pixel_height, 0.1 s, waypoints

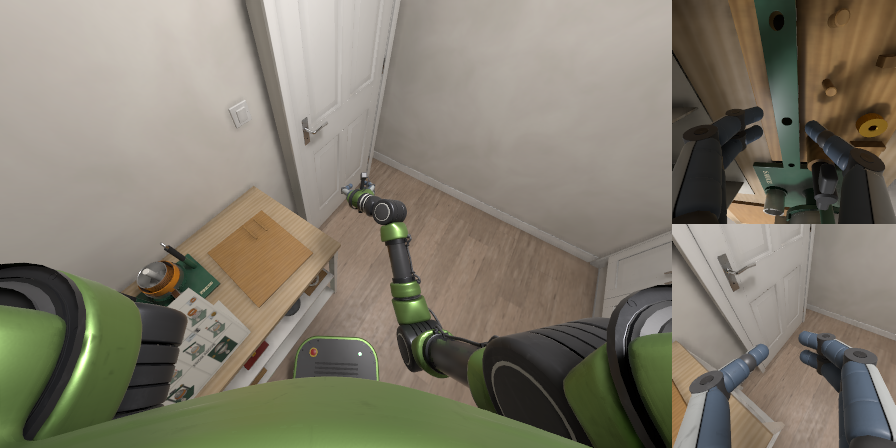R 80 630 557, 0 49 87, 100 -1 1, 33, tips 0 -26 145, 12 24 147, -12 25 146. L -779 876 27, 21 97 8, -67 9 74, 46, tips 0 32 146, 12 -31 147, -12 -31 147. Base. Head 2 58. Camera 929, 0 85 53, 100 0 0

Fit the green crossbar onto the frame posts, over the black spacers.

R356185298500500500499t500500500i500501500m500500500 L109352034500500500500i500500500m500500500 B500500499
